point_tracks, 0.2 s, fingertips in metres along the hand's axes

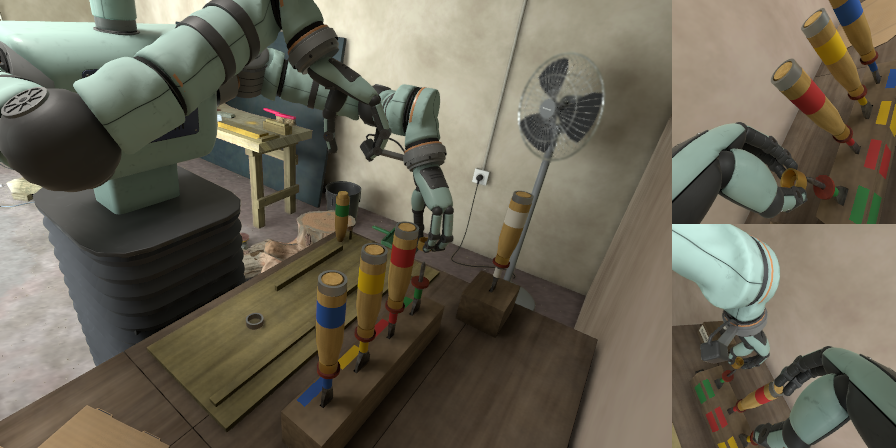R 22 -103 514, -4 89 46, 94 19 -27, 41, tips 12 12 105, 20 66 105, 6 66 106. L 140 26 595, -5 88 48, -39 -46 80, 16, tips 13 -25 104, 20 -53 105, 6 -54 105. Base. Camera 491, 5 -87 -48
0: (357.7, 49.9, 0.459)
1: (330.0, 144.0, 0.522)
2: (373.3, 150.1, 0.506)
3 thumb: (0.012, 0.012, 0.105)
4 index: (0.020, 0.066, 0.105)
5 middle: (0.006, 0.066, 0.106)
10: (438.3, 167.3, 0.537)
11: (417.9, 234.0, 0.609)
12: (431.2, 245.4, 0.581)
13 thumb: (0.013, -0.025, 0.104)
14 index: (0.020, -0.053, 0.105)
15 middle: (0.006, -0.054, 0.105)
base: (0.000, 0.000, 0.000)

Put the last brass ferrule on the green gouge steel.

0: (357.6, 49.8, 0.459)
1: (329.8, 143.8, 0.523)
2: (373.3, 149.9, 0.506)
3 thumb: (0.013, 0.011, 0.105)
10: (440.1, 176.1, 0.533)
11: (422.9, 244.6, 0.599)
12: (430.3, 251.7, 0.582)
13 thumb: (0.014, -0.036, 0.101)
14 index: (0.019, -0.049, 0.104)
15 middle: (0.005, -0.049, 0.103)
